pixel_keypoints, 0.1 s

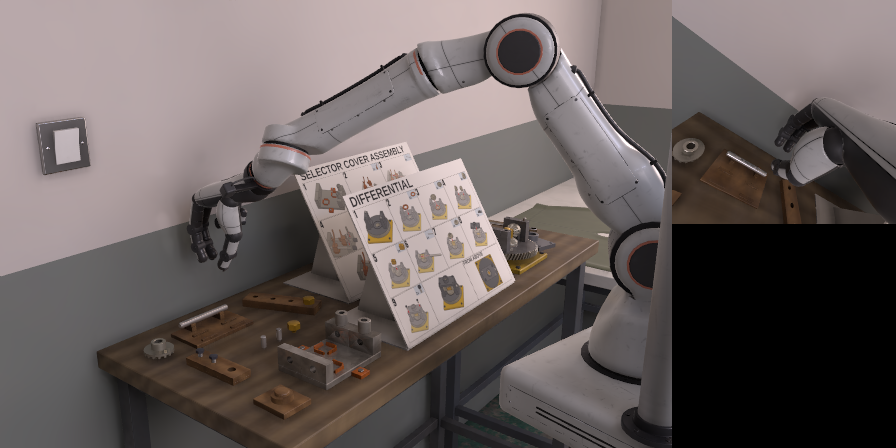R -232 61 1364, -13 90 42, -75 -37 55, 24, tips 21 44 177, 33 89 178, 9 89 178, -14 57 94, -30 56 85. Base. Camera 1457, -2 -96 -29

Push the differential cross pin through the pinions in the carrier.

R384477504389569503372553505t500500500m500500500r500500500l500500499 B500500500
